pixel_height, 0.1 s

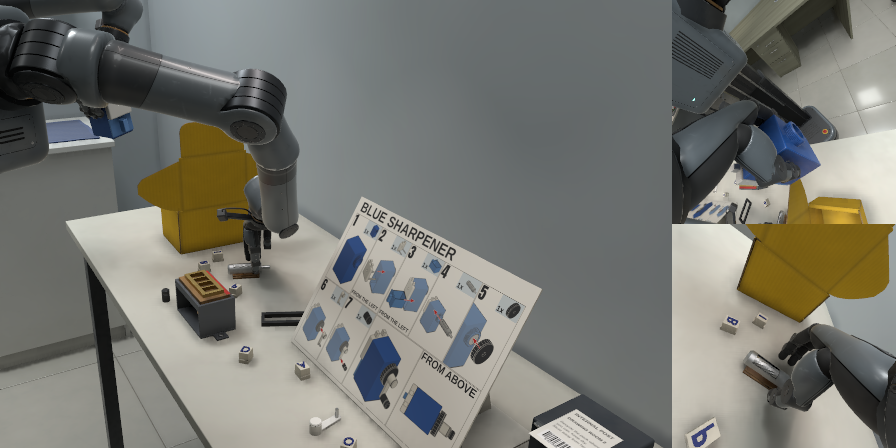R -168 626 1319, 0 100 0, -20 0 98, 49, tips 17 14 123, 26 79 125, 6 80 124, -13 41 66. L -505 306 1421, 15 98 10, 55 -17 82, 51, tips 17 -15 124, 27 -82 125, 6 -82 125, -16 -83 121. Base. Camera 661, 1 37 93, 100 -3 0

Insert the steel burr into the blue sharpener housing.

R253262030500500500501t500500500i500500500m500500500r500500500 L103105356500500500486t507445475i498534491m500520495r496508499 B500500500
